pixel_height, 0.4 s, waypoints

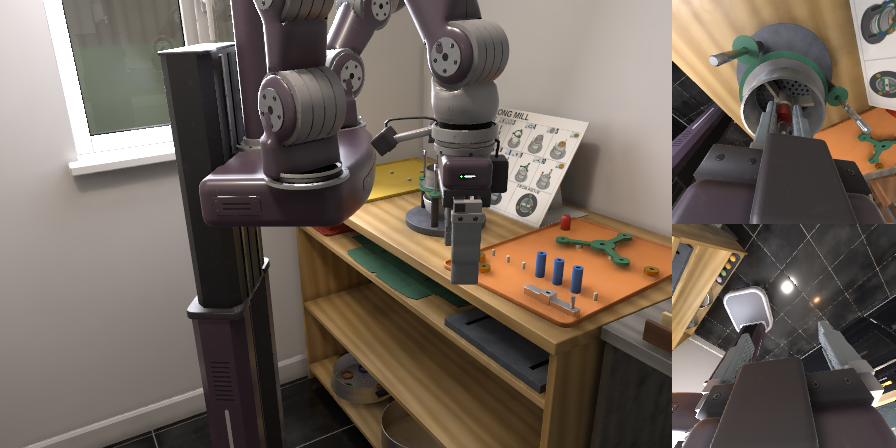R 132 273 591, 0 100 0, -12 0 -99, 94. L 277 414 1446, 0 100 0, 97 0 -23, 23. Base. Camera 572, -2 36 93, 100 5 0

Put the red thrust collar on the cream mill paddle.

R459252300 L445168156500500500512 B500500500
